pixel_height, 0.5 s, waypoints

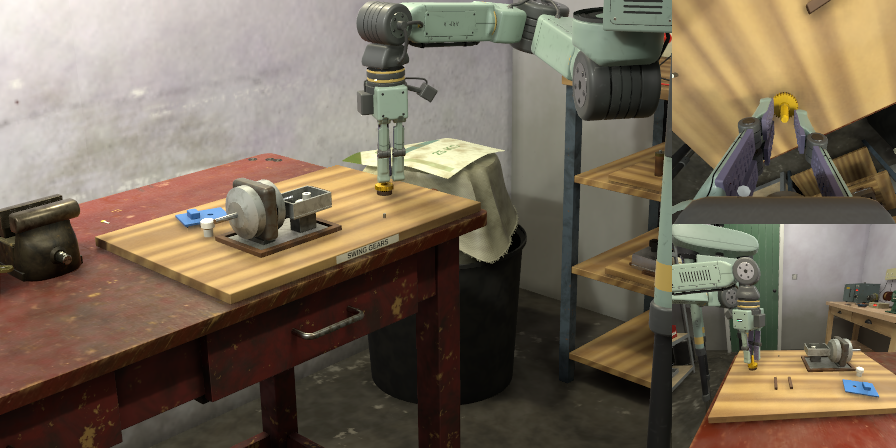R 66 526 1792, 0 100 0, -22 0 98, 21. Base. Camera 588, -1 33 94, 100 4 0

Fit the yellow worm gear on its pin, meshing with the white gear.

R387167062500500500479 B500500500
